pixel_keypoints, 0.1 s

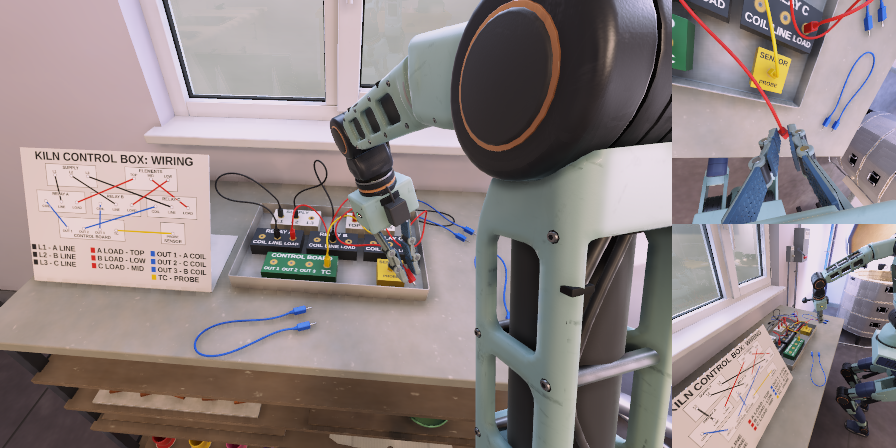R 134 83 629, 36 80 49, 85 -50 18, 15. Base. Camera 589, 0 -77 -63

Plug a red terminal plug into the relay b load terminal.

R550439448560523469569516464 B500500500
